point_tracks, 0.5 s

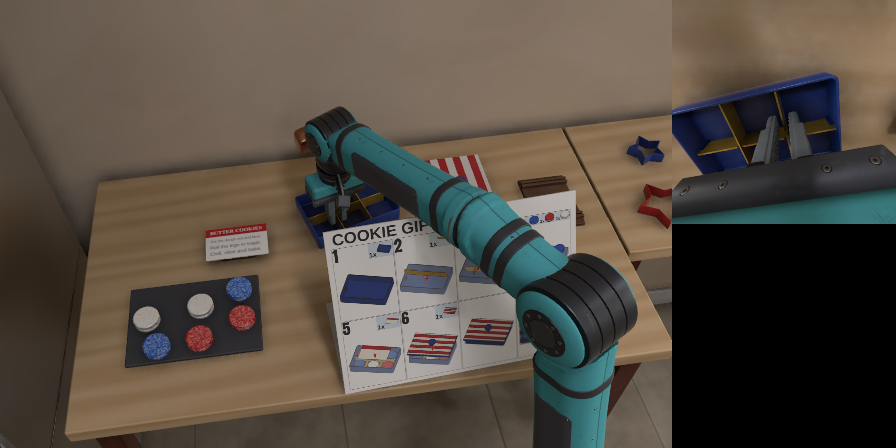R 2 -17 1403, 3 65 76, -91 33 -24, 14. Base. Camera 1088, -3 -65 -76
0: (333.8, 173.8, 1.312)
1: (343.3, 211.9, 1.407)
2: (328.4, 217.3, 1.399)
base: (0.000, 0.000, 0.000)

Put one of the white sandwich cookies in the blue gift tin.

0: (329.4, 165.5, 1.277)
1: (339.4, 205.1, 1.372)
2: (324.1, 210.6, 1.364)
